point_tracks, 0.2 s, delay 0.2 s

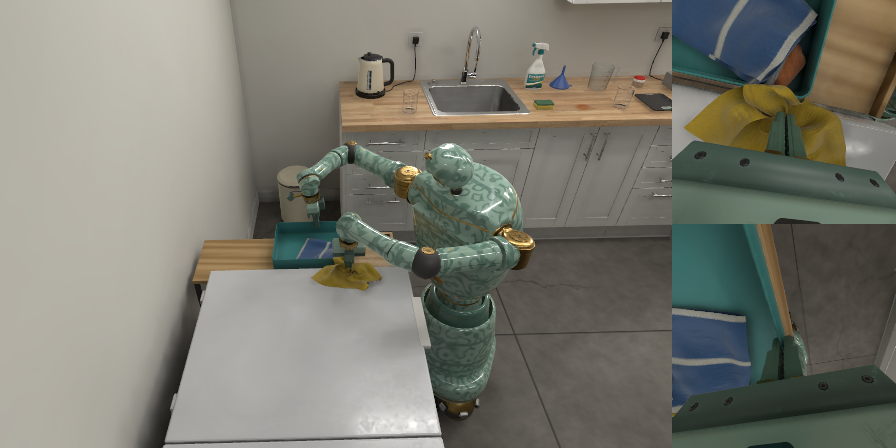R -76 1 1904, 14 79 59, -3 -60 80, 4. L 44 144 1689, 0 66 75, 100 -2 1, 2. Base. Camera 1238, -1 -79 -61
0: (311.0, 198.6, 1.833)
1: (316.1, 224.9, 1.895)
2: (316.1, 221.4, 1.914)
10: (348.0, 241.9, 1.599)
11: (350.5, 263.2, 1.689)
12: (344.4, 263.3, 1.689)
base: (0.000, 0.000, 0.000)

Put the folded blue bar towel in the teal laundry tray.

0: (311.1, 198.7, 1.830)
1: (316.2, 226.0, 1.886)
2: (316.2, 221.2, 1.913)
10: (348.0, 241.8, 1.607)
11: (354.5, 265.7, 1.688)
12: (340.7, 266.0, 1.688)
